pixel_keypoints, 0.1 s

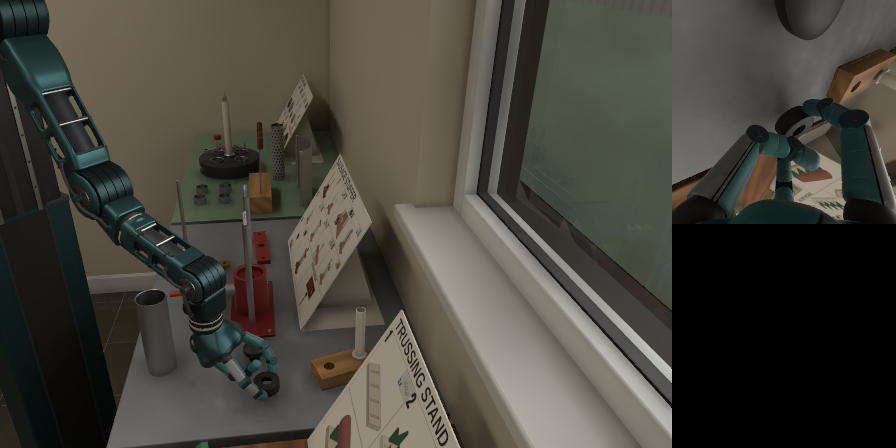R -146 303 1037, 60 76 26, 77 -47 -44, 48, tips 0 29 107, 30 17 153, -29 17 153. Base. Camera 766, 1 -89 -45

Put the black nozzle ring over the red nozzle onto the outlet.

R381646501411722497429712496t500500500i491495498m509495497 B500500500
